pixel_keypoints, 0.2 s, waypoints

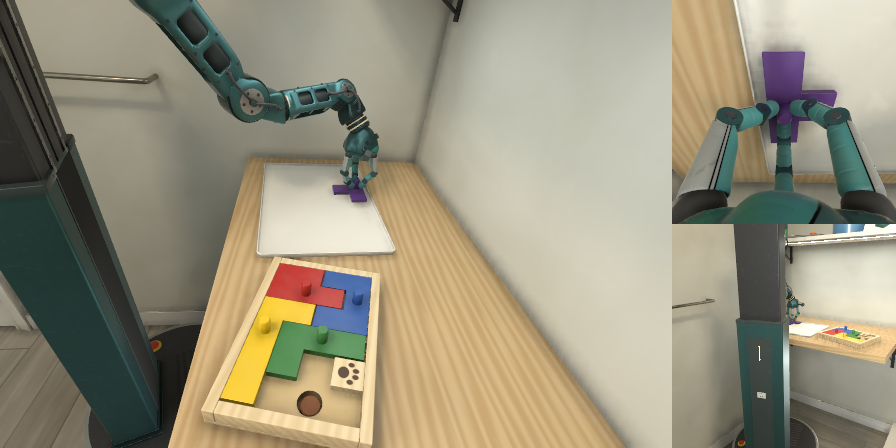R 59 -122 948, -8 83 56, -91 -28 29, 16, tips 0 -16 153, 14 8 153, -14 8 153. Base. Camera 1319, 9 -83 -56

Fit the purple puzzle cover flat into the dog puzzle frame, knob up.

R525357446524422453516419448t500515492i482489488m518489488 B501500500
